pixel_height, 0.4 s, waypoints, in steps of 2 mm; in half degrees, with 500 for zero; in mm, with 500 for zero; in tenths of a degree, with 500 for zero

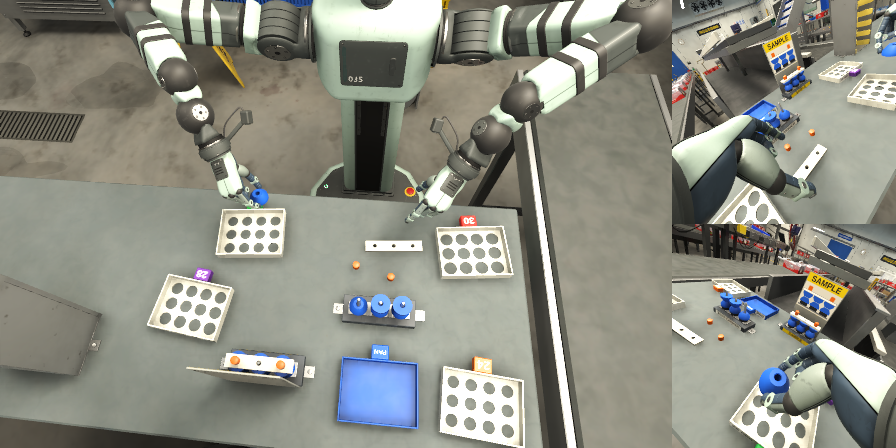R -203 736 427, 46 89 1, 2 0 -100, 23, tips 12 15 105, 13 63 106, 6 37 56, -9 35 50. L 134 739 401, -43 89 16, 37 2 93, 47, tips 12 1 105, 12 -80 106, 5 -37 62, -8 -34 55. Base. Camera 1771, -4 90 43, 100 4 0

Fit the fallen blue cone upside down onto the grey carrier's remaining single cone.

R277197540509513453484t502506499i500495499m500500500r500501500 L407207537495509547505t500504500i500497500m500500500r500500500 B500500500
